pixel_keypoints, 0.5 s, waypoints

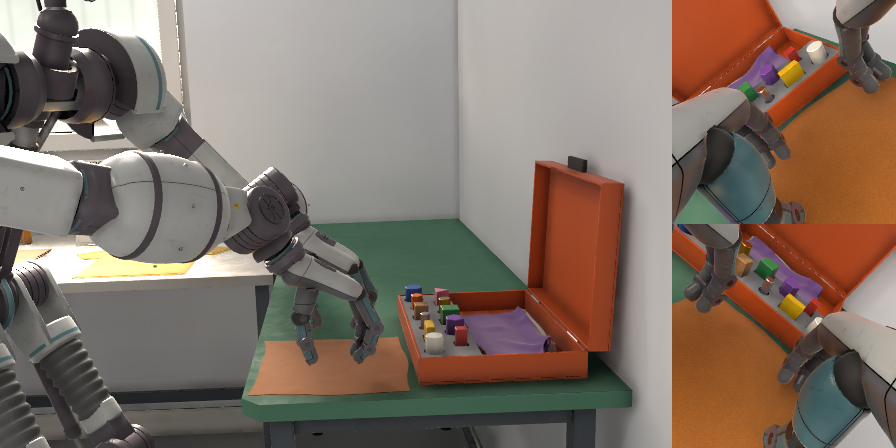R -2 200 1152, 4 98 18, 98 -8 18, 52, tips 21 22 153, 30 94 155, 6 94 154. L 0 169 1317, 5 98 17, -99 2 17, 52, tips 21 -22 153, 30 -94 155, 6 -94 154. Camera 461, -4 -98 -18

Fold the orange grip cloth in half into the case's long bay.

R490608506473720506513713506t500500500 L493569505475665505517666505t500500500i500500500
